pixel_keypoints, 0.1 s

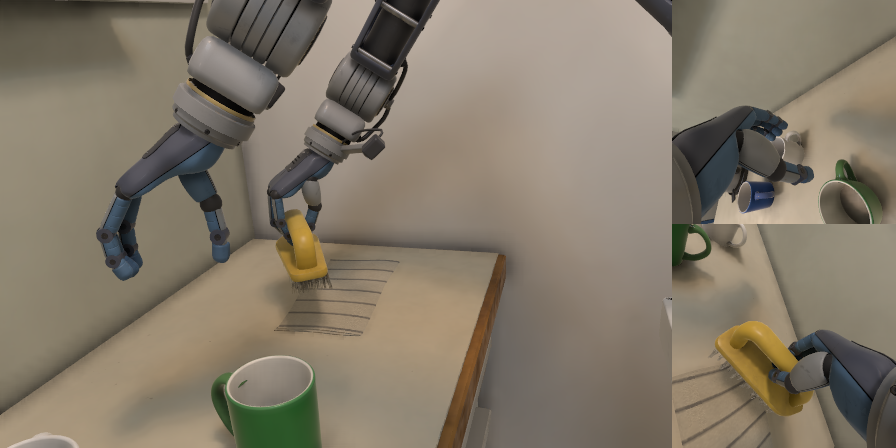R -51 16 754, 9 94 32, -97 15 -19, 0, tips 12 33 103, 17 46 104, 4 41 102, -11 42 101. L -139 27 481, 9 94 32, 99 -11 4, 61, tips 13 -2 105, 17 -77 105, 3 -76 105, -10 -77 102. Camera 374, -9 -94 -32

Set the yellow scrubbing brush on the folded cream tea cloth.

R465381524482507522468509526t500513495i500490496m500500500r501497499 L313337500390536500291552500t500500500i500500500m500500500r500500500
